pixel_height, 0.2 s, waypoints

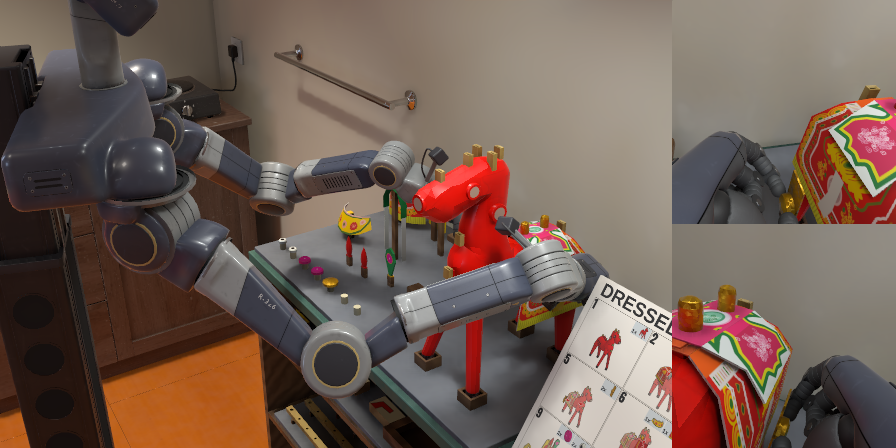R 338 676 1096, -4 87 50, 84 -24 49, 6, tips 17 32 106, 18 61 109, 6 45 62, -10 43 56, -22 42 51. L 249 674 1242, 31 71 -64, -87 -5 -48, 7, tips 18 -31 106, 18 -62 109, 7 -45 62, -10 -43 56, -22 -42 51. Base. Camera 832, -2 44 90, 100 4 0

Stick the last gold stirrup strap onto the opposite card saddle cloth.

R563297156500500500494t501507497i502490495m500500500r500500500l501500500 L499258159498498500493t500493497i502510495m500500500r500500500l500500500 B500500500
